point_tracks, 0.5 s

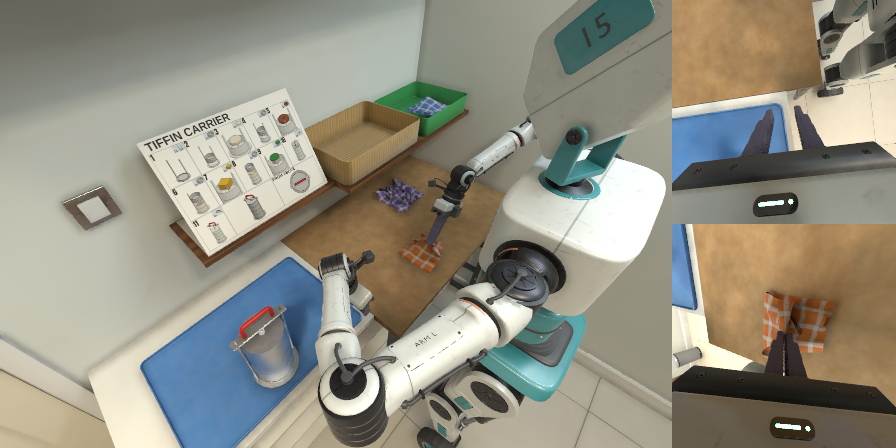R 346 64 1127, -29 87 40, 69 -10 72, 4. L 68 237 888, 27 53 80, 70 46 -54, 39. Base. Camera 900, -5 -73 -69
0: (443.6, 211.5, 1.079)
1: (427.9, 240.8, 1.118)
2: (430.9, 239.9, 1.136)
10: (348.9, 289.9, 0.792)
11: (366.4, 311.1, 0.872)
12: (351.2, 298.8, 0.904)
base: (0.000, 0.000, 0.000)

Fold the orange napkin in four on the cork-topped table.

0: (448.0, 213.3, 1.120)
1: (431.4, 241.6, 1.150)
2: (434.0, 241.2, 1.168)
10: (348.9, 289.9, 0.792)
11: (366.3, 311.1, 0.872)
12: (351.2, 298.9, 0.904)
